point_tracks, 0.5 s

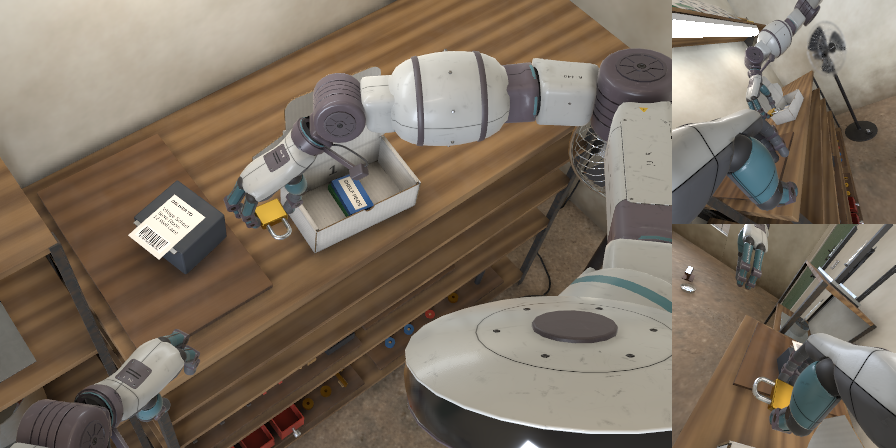R -116 -21 1403, -10 49 87, -93 27 -26, 46, tips 21 22 153, 30 86 155, 6 90 154. L -246 242 1218, 6 33 94, -46 85 -27, 45, tips 22 -26 153, 30 -90 155, 6 -91 154. Base. Camera 2158, 5 -54 -84
0: (270.0, 173.1, 1.299)
1: (285.8, 205.5, 1.411)
2: (249.9, 215.8, 1.394)
3: (0.021, 0.022, 0.153)
4: (0.030, 0.086, 0.155)
5: (0.006, 0.090, 0.154)
10: (150.0, 370.9, 1.105)
11: (160.9, 403.0, 1.209)
12: (182.9, 364.4, 1.227)
13: (0.022, -0.026, 0.153)
14: (0.030, -0.090, 0.155)
15: (0.006, -0.091, 0.154)
base: (0.000, 0.000, 0.000)

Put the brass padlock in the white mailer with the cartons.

0: (334.0, 137.9, 1.356)
1: (341.0, 173.0, 1.466)
2: (314.8, 180.4, 1.453)
3: (0.022, 0.039, 0.150)
4: (0.030, 0.072, 0.152)
5: (0.006, 0.085, 0.153)
10: (150.2, 371.5, 1.105)
11: (161.0, 403.7, 1.210)
12: (183.1, 364.9, 1.227)
13: (0.021, -0.026, 0.153)
